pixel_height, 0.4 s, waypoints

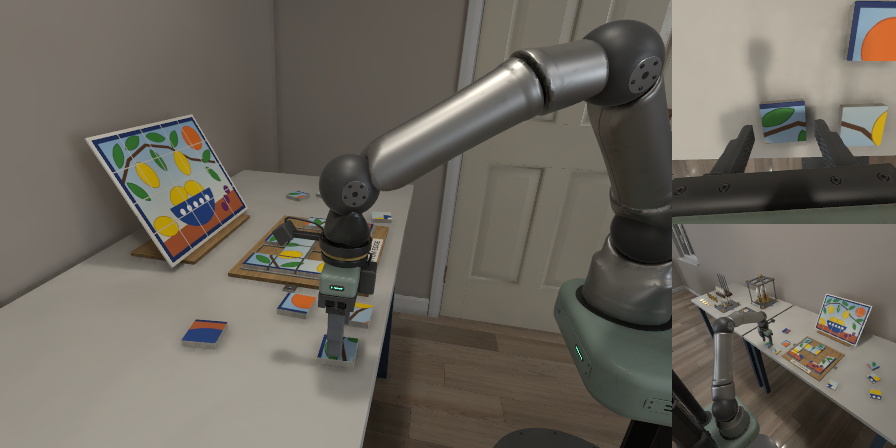R 13 372 491, -3 100 1, 17 0 99, 66. Base. Camera 415, 1 38 92, 100 -2 0

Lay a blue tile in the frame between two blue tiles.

R338341023500500500500 B500500500
